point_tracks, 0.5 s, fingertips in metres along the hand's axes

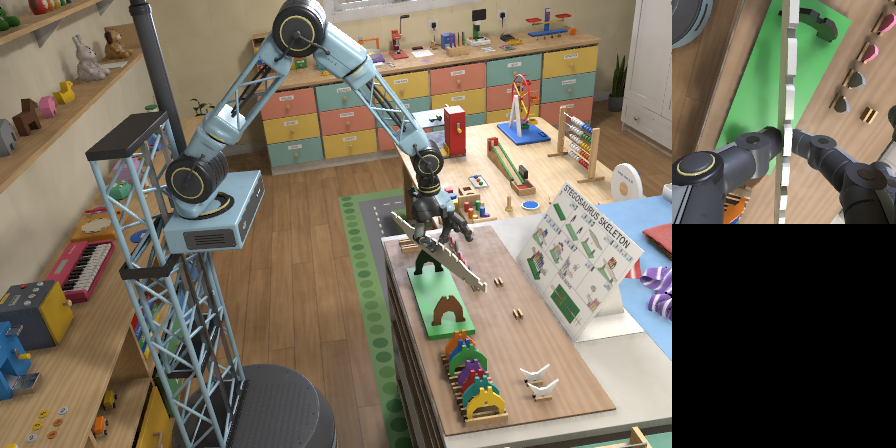R 288 58 1603, 18 84 52, 88 -37 29, 0, tips 0 -12 175, 30 98 175, 0 10 177, -30 95 176. Camera 1071, -12 -87 -48
0: (430.7, 207.6, 1.541)
1: (431.8, 244.3, 1.600)
2: (437.5, 241.6, 1.606)
3 thumb: (0.000, -0.012, 0.175)
4 index: (0.030, 0.098, 0.175)
5 middle: (0.000, 0.010, 0.177)
6 ring: (-0.030, 0.095, 0.176)

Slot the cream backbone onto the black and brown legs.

0: (429.0, 208.9, 1.549)
1: (430.1, 245.4, 1.608)
2: (436.9, 243.9, 1.608)
3 thumb: (0.000, 0.016, 0.159)
5 middle: (0.000, -0.031, 0.149)
6 ring: (-0.030, 0.094, 0.176)
